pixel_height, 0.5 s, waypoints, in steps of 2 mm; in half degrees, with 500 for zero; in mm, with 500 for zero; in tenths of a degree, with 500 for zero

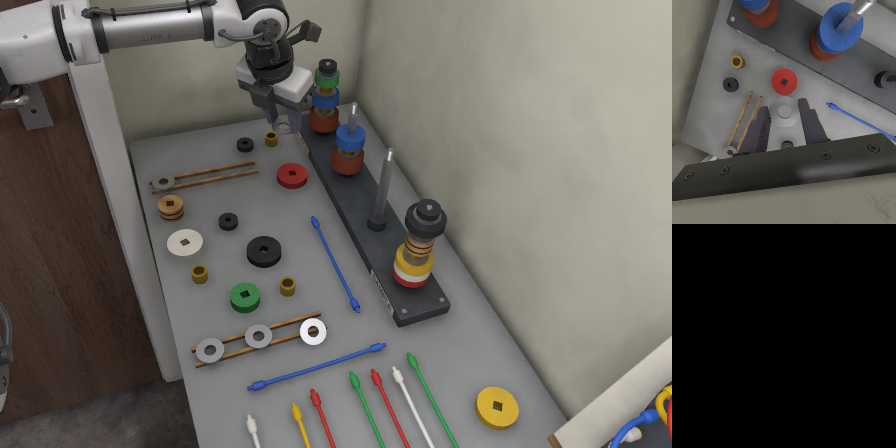R -41 595 767, 13 96 23, 87 0 -49, 36. Base. Camera 1555, 6 74 67, 100 -8 0

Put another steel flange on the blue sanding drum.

R348097503500502500490 B500500500
